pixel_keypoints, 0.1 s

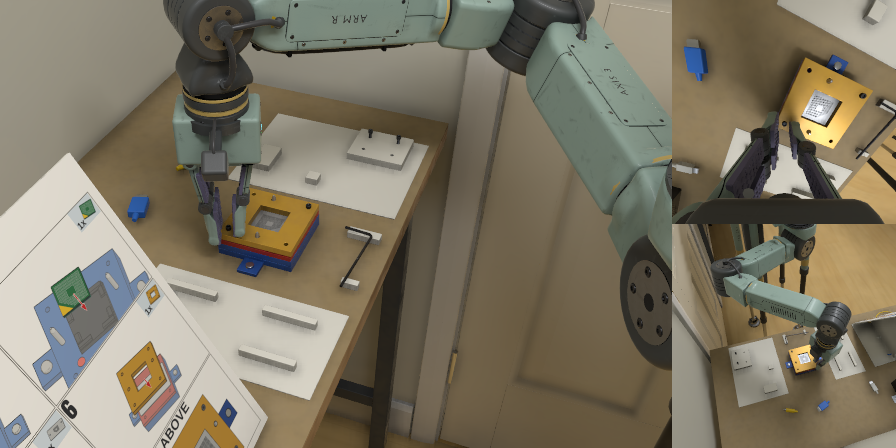R -121 -4 848, -3 76 65, 100 -2 7, 13. Base. Camera 594, 3 -76 -64

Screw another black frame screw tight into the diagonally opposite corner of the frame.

R387357501381501494406485508 B500500500
